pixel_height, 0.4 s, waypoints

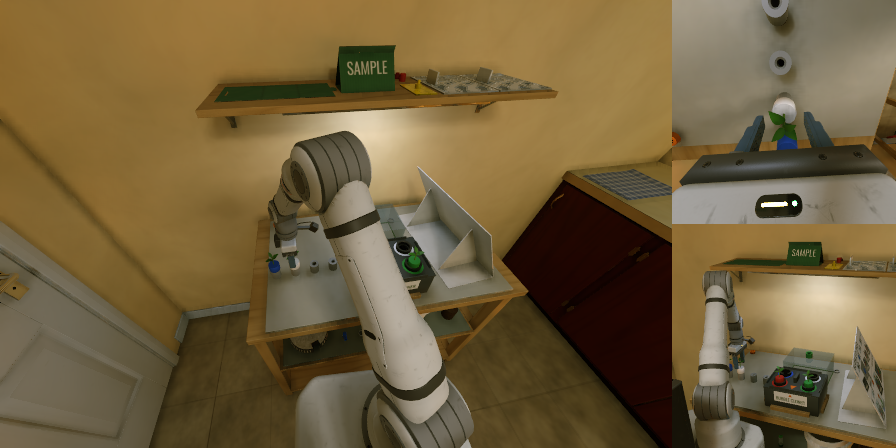R -157 646 527, -1 100 1, 18 1 -98, 56. Base. Camera 750, 0 68 74, 100 0 0

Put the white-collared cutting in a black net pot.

R293260086500500499492 B501500500
